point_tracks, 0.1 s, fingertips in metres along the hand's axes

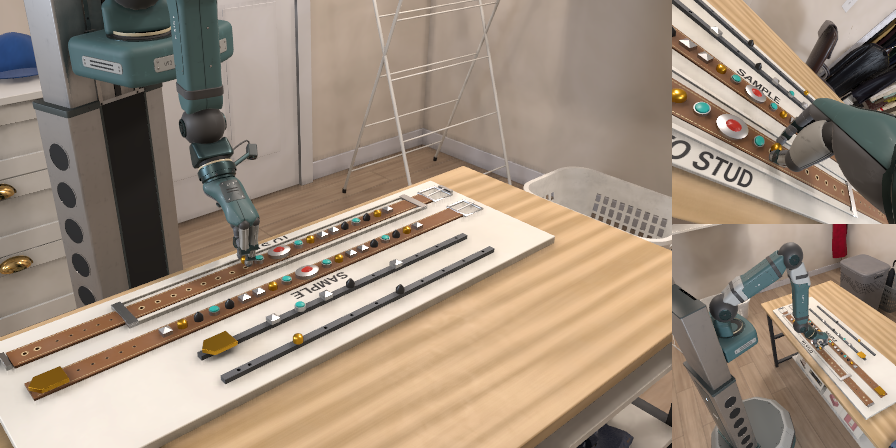R -158 55 1209, 0 89 46, 50 39 -77, 4, tips 15 33 124, 16 60 126, 6 44 68. Base. Camera 1382, 0 -88 -47
0: (239.3, 191.6, 1.154)
1: (241.2, 251.7, 1.218)
2: (246.7, 257.6, 1.199)
3 thumb: (0.015, 0.033, 0.124)
4 index: (0.016, 0.060, 0.126)
5 middle: (0.006, 0.044, 0.068)
base: (0.000, 0.000, 0.000)

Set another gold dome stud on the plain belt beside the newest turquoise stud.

0: (239.6, 195.5, 1.157)
1: (241.9, 255.6, 1.220)
2: (246.5, 260.6, 1.204)
3 thumb: (0.016, 0.038, 0.123)
4 index: (0.017, 0.056, 0.124)
